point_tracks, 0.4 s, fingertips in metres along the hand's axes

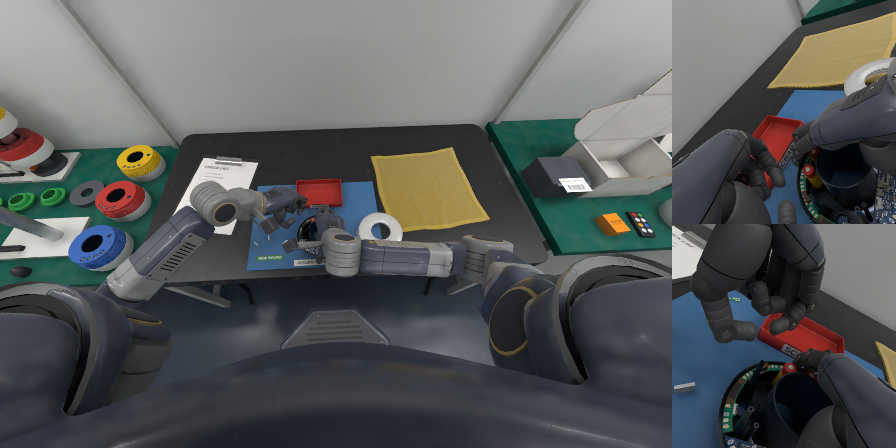R -49 39 663, -21 41 89, -4 -91 41, 96, tips 18 -26 115, 22 123 114, 4 121 116, -12 119 115, -29 111 97. L -110 -16 627, 19 49 85, -58 75 -31, 5, tips 18 -32 106, 18 -62 107, 6 -44 74, -10 -40 66, -22 -39 60. Base. Head -3 62. Camera 1370, 0 -47 -88
0: (325.5, 219.0, 0.556)
1: (318.5, 255.1, 0.639)
2: (318.2, 218.3, 0.686)
3 thumb: (0.018, -0.026, 0.115)
4 index: (0.022, 0.123, 0.114)
5 middle: (0.004, 0.121, 0.116)
6 ring: (-0.012, 0.119, 0.115)
7 little: (-0.029, 0.111, 0.097)
10: (278.3, 191.2, 0.525)
11: (292.8, 220.8, 0.623)
12: (298.5, 214.1, 0.631)
13 thumb: (0.018, -0.032, 0.106)
14 index: (0.018, -0.062, 0.107)
15 middle: (0.006, -0.044, 0.074)
16 ring: (-0.010, -0.040, 0.066)
17 little: (-0.022, -0.039, 0.060)
base: (0.000, 0.000, 0.000)
head: (-0.049, 1.080)

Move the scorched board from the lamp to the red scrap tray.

0: (325.5, 220.2, 0.565)
1: (318.9, 255.9, 0.647)
2: (318.6, 219.6, 0.695)
3 thumb: (0.016, -0.014, 0.120)
4 index: (0.021, 0.110, 0.120)
5 middle: (0.004, 0.115, 0.118)
6 ring: (-0.012, 0.116, 0.116)
7 little: (-0.029, 0.111, 0.098)
10: (283.6, 191.5, 0.536)
11: (297.4, 220.4, 0.634)
12: (302.5, 213.4, 0.643)
15 middle: (0.006, -0.043, 0.073)
17 little: (-0.021, -0.039, 0.060)
head: (-0.050, 1.078)
